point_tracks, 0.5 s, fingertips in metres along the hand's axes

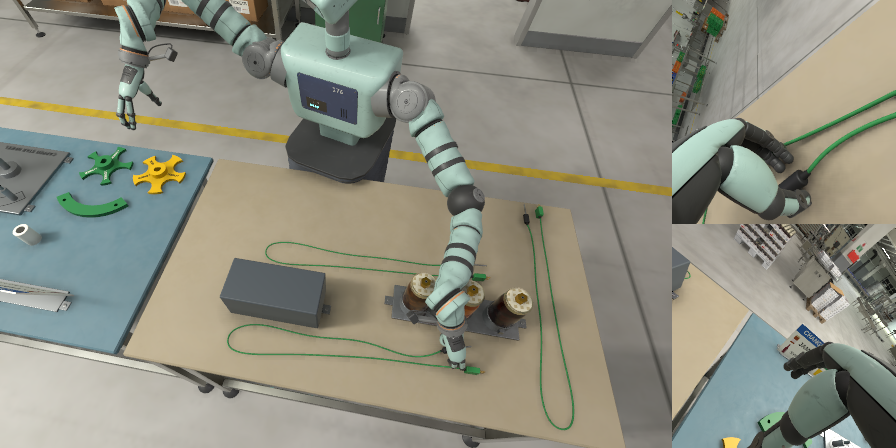R -486 -280 889, -1 55 84, -43 75 -50, 81, tips 13 -10 103, 18 89 104, 3 90 105. L 278 317 870, 10 38 92, -35 -85 39, 31, tips 13 -18 104, 18 -62 105, 3 -61 105. Base. Camera 916, 1 -54 -84
0: (120.4, 69.8, 0.788)
1: (157.6, 101.4, 0.914)
2: (129.9, 125.0, 0.864)
3 thumb: (0.013, -0.010, 0.103)
4 index: (0.018, 0.089, 0.104)
5 middle: (0.003, 0.090, 0.105)
10: (457.4, 347.8, 0.760)
11: (441.9, 340.2, 0.880)
12: (451.6, 360.4, 0.861)
13 thumb: (0.013, -0.018, 0.104)
14 index: (0.018, -0.062, 0.105)
15 middle: (0.003, -0.061, 0.105)
base: (0.000, 0.000, 0.000)

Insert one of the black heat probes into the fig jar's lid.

0: (120.6, 69.9, 0.787)
1: (157.8, 101.5, 0.913)
2: (130.1, 125.2, 0.863)
10: (460.9, 345.0, 0.767)
11: (444.1, 342.9, 0.883)
12: (450.9, 356.5, 0.869)
13 thumb: (0.013, -0.026, 0.104)
14 index: (0.018, -0.052, 0.105)
15 middle: (0.003, -0.053, 0.105)
